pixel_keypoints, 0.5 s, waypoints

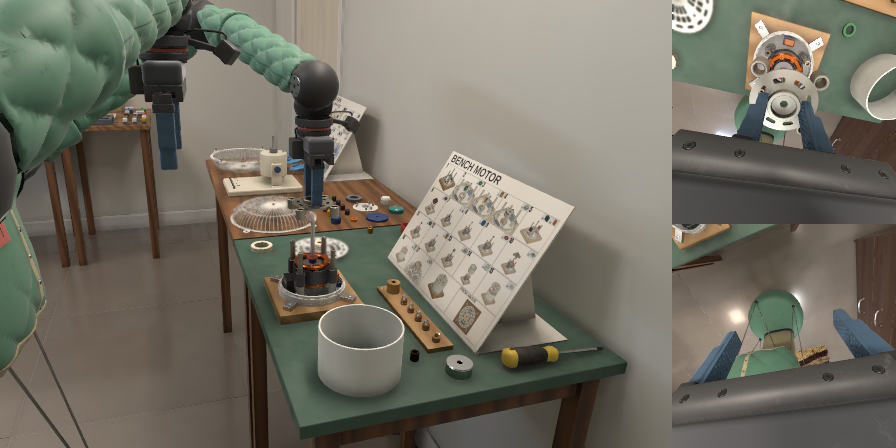R -229 -103 744, -3 94 35, 22 35 -91, 110. L -44 -55 1034, -3 94 35, 31 34 -89, 37. Camera 540, 3 -94 -35

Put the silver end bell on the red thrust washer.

R329254500339374500333405500 L477409519479503523474491514
